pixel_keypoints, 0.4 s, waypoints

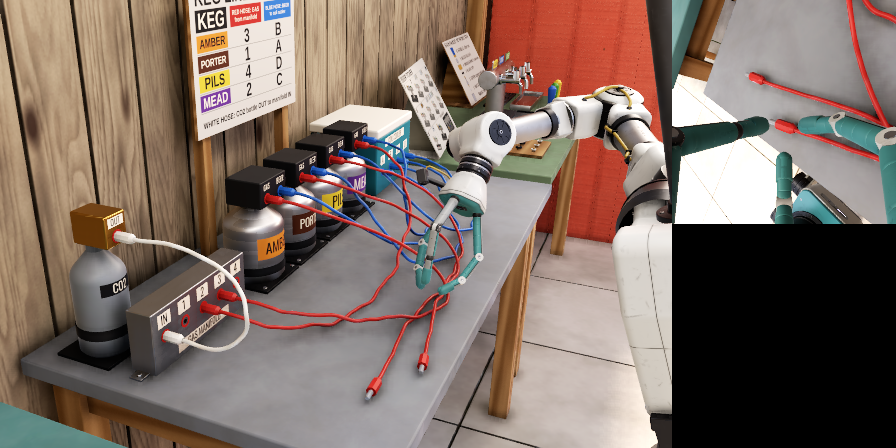R 159 99 1172, -39 88 -26, 40 42 82, 30, tips 0 -22 199, 18 11 200, -19 11 200. Base. Camera 643, 0 -93 -37

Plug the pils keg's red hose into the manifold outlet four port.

R623507508601598509608609506t500500500i501501500m500500500
